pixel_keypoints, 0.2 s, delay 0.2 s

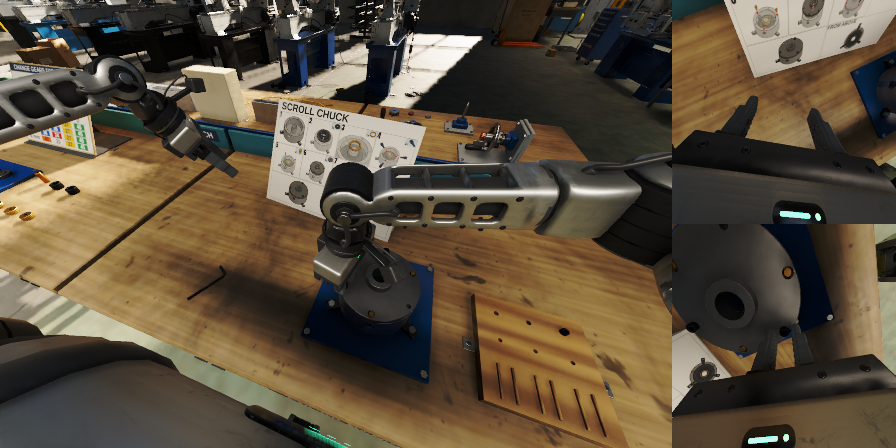R 16 108 421, 0 68 73, -54 61 -58, 21. L -256 -142 521, 42 38 83, 56 61 -56, 70. Base. Head 19 47. Camera 493, 0 -68 -73

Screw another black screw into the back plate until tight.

R509524500510578486505590515 B500500500 E500499
